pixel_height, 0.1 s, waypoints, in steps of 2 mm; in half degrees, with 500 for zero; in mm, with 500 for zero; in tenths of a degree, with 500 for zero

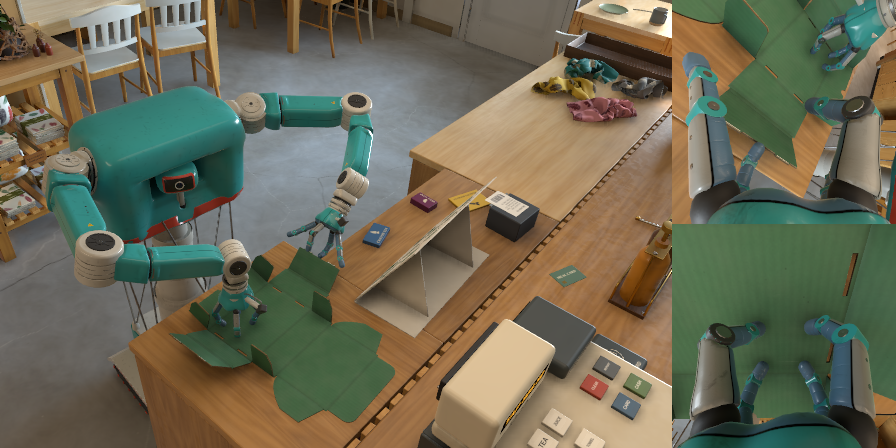R -185 1159 1024, 0 100 -1, -99 0 -12, 56, tips 0 -35 122, 38 0 123, 0 35 122, -35 0 122. L 0 1082 1213, -45 67 -59, -41 -74 -53, 66, tips 0 37 118, 90 0 114, 0 -43 118, -94 0 110. Base. Camera 1973, 3 63 78, 100 -5 0

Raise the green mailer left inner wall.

R237324401501499501503t500498501i498500501m500502501r499500501 L313253442497500504512t500503503i504500497m500491507r498500498 B500500500
